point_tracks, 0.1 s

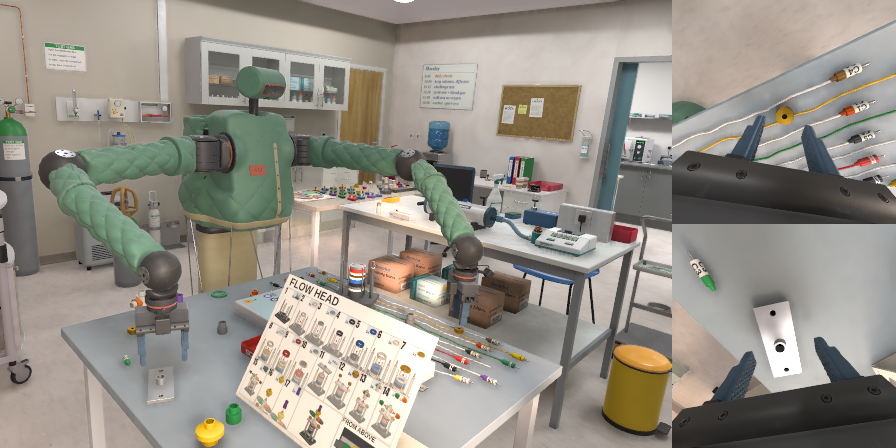R -394 304 1115, -5 97 24, 94 -4 35, 78. L 368 277 1452, -5 97 24, 11 24 -96, 50. Base. Camera 642, 5 -97 -23
0: (161.1, 307.1, 1.086)
1: (140.1, 358.7, 1.098)
2: (185.4, 352.9, 1.132)
10: (463.0, 278.0, 1.424)
11: (462.7, 321.1, 1.418)
12: (454.3, 311.2, 1.486)
base: (0.000, 0.000, 0.000)

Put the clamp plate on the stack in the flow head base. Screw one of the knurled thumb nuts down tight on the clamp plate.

0: (156.2, 311.9, 1.075)
1: (134.9, 364.0, 1.087)
2: (180.9, 358.4, 1.119)
